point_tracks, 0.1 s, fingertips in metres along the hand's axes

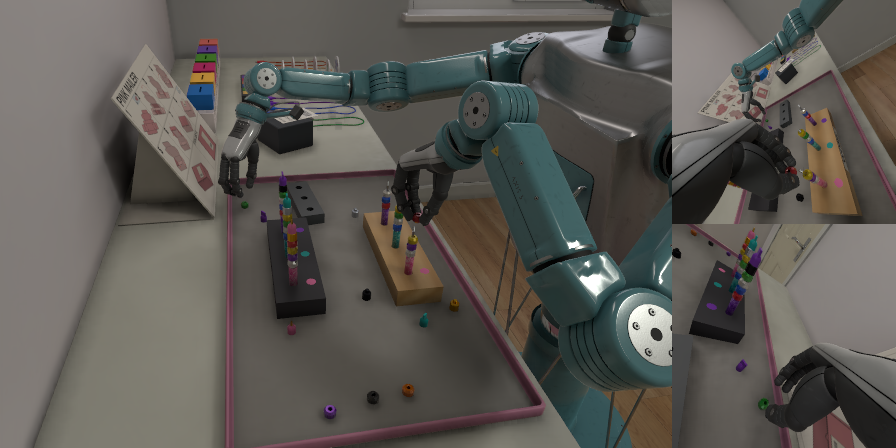R -195 -78 1028, -2 85 53, -50 45 -74, 27, tips 15 26 124, 24 68 125, 7 68 125. L 127 -16 750, -3 84 54, 64 43 -64, 8, tips 15 -35 124, 23 -58 125, 6 -58 126. Base. Camera 547, 3 -84 -54
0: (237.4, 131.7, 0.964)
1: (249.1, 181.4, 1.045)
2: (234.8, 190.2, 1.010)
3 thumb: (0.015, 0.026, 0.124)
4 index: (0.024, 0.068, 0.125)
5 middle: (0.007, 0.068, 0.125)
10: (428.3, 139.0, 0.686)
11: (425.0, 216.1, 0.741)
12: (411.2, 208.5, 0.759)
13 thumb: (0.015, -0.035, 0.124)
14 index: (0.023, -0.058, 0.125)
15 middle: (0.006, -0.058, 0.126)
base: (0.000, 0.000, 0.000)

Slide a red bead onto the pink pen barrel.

0: (237.6, 132.7, 0.965)
1: (249.1, 182.3, 1.046)
2: (234.9, 191.0, 1.012)
4 index: (0.024, 0.067, 0.125)
10: (425.6, 141.1, 0.692)
11: (420.2, 216.2, 0.750)
12: (410.5, 210.8, 0.763)
13 thumb: (0.016, -0.043, 0.122)
14 index: (0.023, -0.055, 0.124)
15 middle: (0.006, -0.053, 0.124)
